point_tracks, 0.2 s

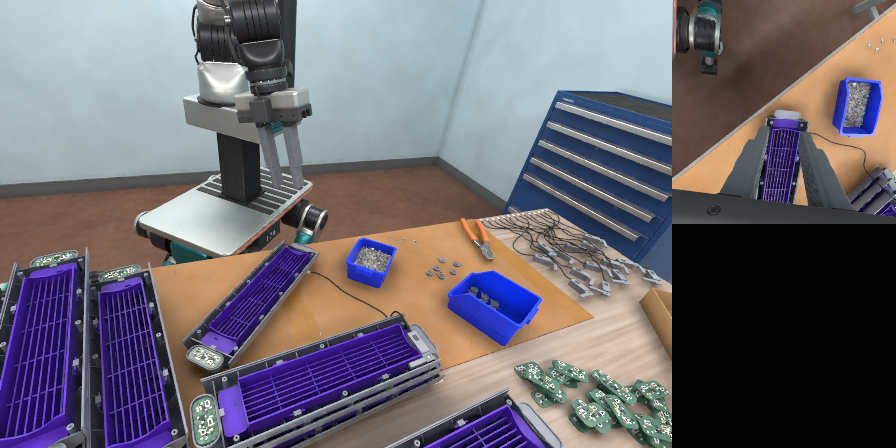R -95 -85 654, 12 87 48, 91 10 -40, 36. Camera 468, 10 -82 -56
0: (274.1, 117.1, 0.597)
1: (274.7, 178.9, 0.665)
2: (299.1, 180.2, 0.643)

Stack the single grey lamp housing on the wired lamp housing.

0: (243.5, 138.6, 0.579)
1: (253.4, 201.7, 0.642)
2: (277.1, 200.6, 0.617)
